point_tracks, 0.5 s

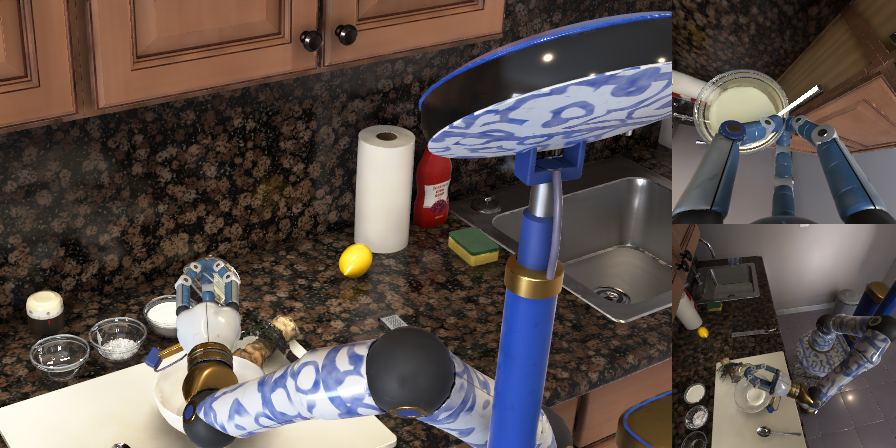R -182 65 1579, -11 -72 68, 1 -69 -73, 0, tips 0 -10 145, 4 3 146, -6 2 146. Camera 1100, 3 -88 -47
0: (208.2, 336.4, 1.497)
1: (206.1, 273.4, 1.586)
2: (205.1, 264.1, 1.572)
3: (0.000, -0.010, 0.145)
4: (0.004, 0.003, 0.146)
5: (-0.006, 0.002, 0.146)

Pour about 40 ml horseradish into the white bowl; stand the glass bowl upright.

0: (208.3, 370.9, 1.529)
1: (208.0, 319.7, 1.635)
2: (203.9, 296.7, 1.603)
3: (0.000, 0.011, 0.131)
4: (-0.026, -0.015, 0.120)
5: (0.022, -0.013, 0.121)
